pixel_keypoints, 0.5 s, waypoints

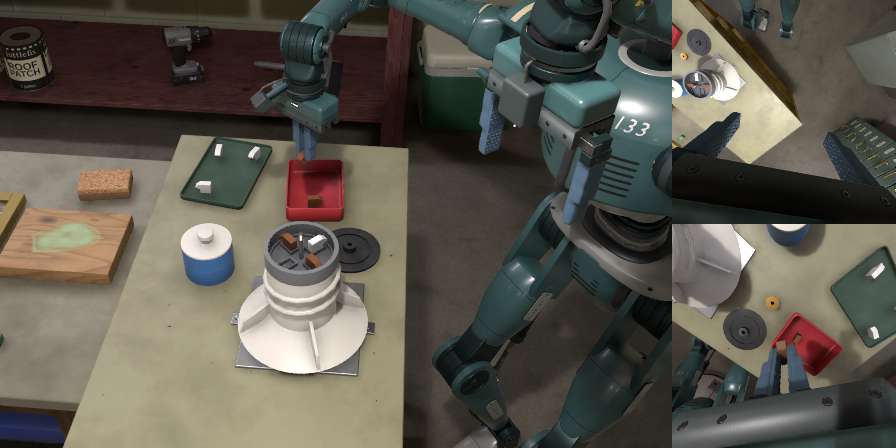R -52 -128 1345, -1 74 68, -76 -45 47, 10. L 187 -49 743, -2 73 68, 52 59 -62, 110. Base. Camera 1002, 1 -73 -68

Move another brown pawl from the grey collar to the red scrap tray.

R475318604480400601472394596 L718262500 B500500500
